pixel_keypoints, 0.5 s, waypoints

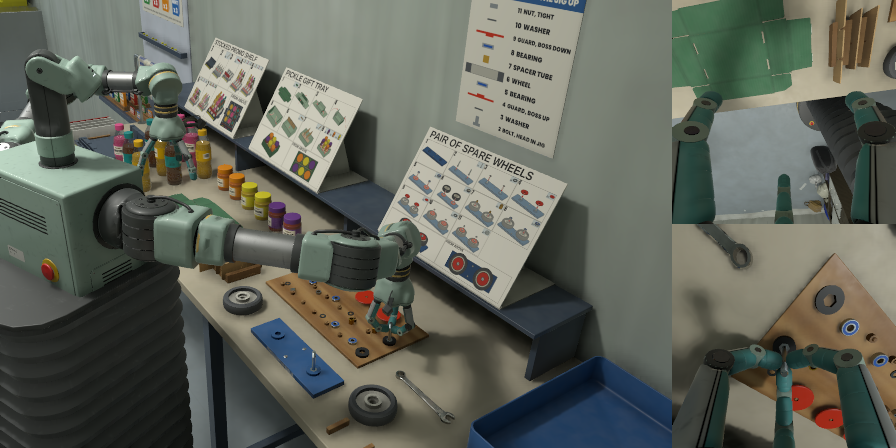R 127 246 1473, -4 89 45, -71 -35 61, 7, tips 0 -11 132, 10 5 133, -10 6 133. L -448 -152 1721, -4 89 46, 84 28 -46, 142, tips 0 82 147, 71 -41 147, -71 -41 147. Base. Camera 923, 4 -89 -46

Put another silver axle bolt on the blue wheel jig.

R557591500557659501550654499t500508494i488494491m512494491 L332352500 B500500500
